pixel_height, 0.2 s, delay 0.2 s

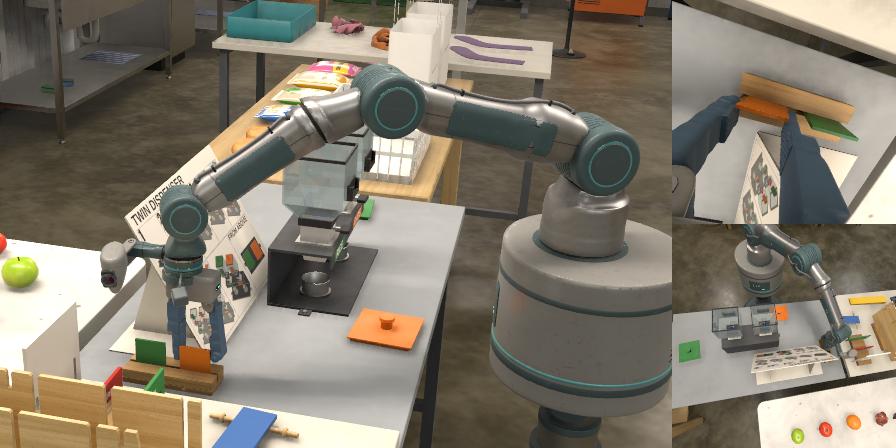R -223 834 1434, -1 100 -5, -97 0 22, 53. Base. Camera 888, 2 38 92, 100 -4 0

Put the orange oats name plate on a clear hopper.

R182341069500500500491 B500500500
